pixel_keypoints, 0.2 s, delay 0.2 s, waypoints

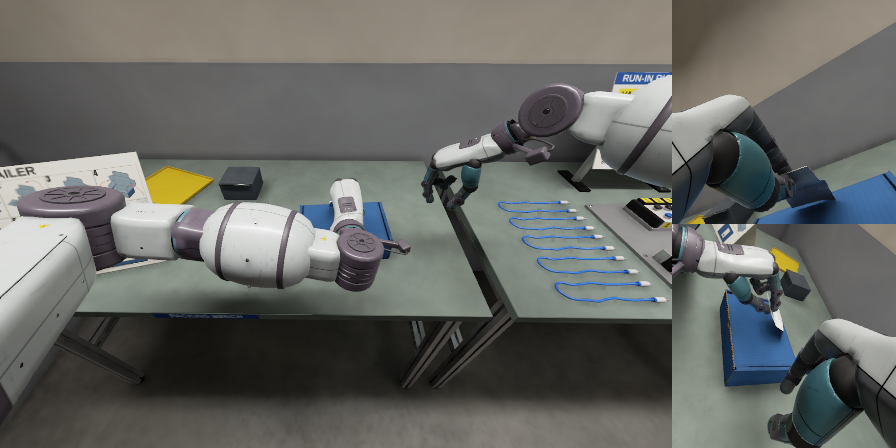R 255 -59 610, 0 72 69, -86 -36 37, 16, tips 21 33 153, 23 83 155, 9 55 93. L 25 -55 665, -5 -1 100, 19 98 2, 0, tips 21 -49 153, 25 -65 155, 9 -56 79. Base. Camera 585, 0 -72 -70

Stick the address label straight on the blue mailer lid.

R620394501613467499595457503t500500500i500500500m500500499 L513484519t501496498i500505498m500500501 B500500500
